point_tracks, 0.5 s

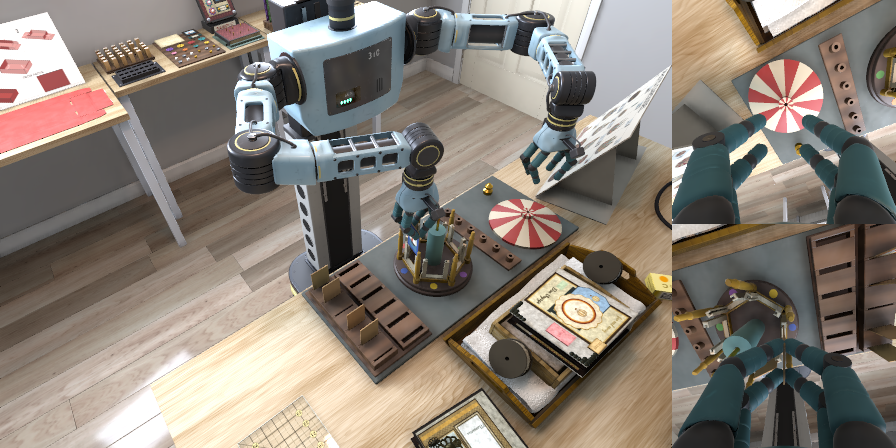R 175 9 954, 7 70 71, -92 32 -22, 0, tips 19 -6 130, 19 7 131, -19 6 130, -19 -6 130. L 502 -125 1034, 7 70 71, -98 17 -7, 36, tips 19 26 131, 19 -26 131, -19 -26 131, -19 26 131. Base. Camera 870, -7 -70 -71
0: (416.8, 186.1, 0.869)
1: (417.4, 225.7, 0.957)
2: (409.6, 228.7, 0.952)
3: (0.019, -0.006, 0.130)
4: (0.019, 0.007, 0.131)
5: (-0.019, 0.006, 0.130)
6: (-0.019, -0.006, 0.130)
10: (557.2, 128.8, 0.950)
11: (531.5, 173.3, 1.033)
12: (553.6, 169.6, 1.036)
13: (0.019, 0.026, 0.131)
14: (0.019, -0.026, 0.131)
15: (-0.019, -0.026, 0.131)
16: (-0.019, 0.026, 0.131)
base: (0.000, 0.000, 0.000)

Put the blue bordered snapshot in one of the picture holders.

0: (416.2, 192.1, 0.881)
1: (416.9, 230.7, 0.969)
2: (409.0, 233.6, 0.964)
3: (0.019, 0.007, 0.123)
4: (0.019, -0.014, 0.119)
5: (-0.019, -0.010, 0.122)
6: (-0.019, 0.009, 0.122)
10: (557.3, 128.8, 0.950)
11: (531.7, 173.3, 1.033)
12: (553.5, 169.6, 1.036)
15: (-0.019, -0.027, 0.131)
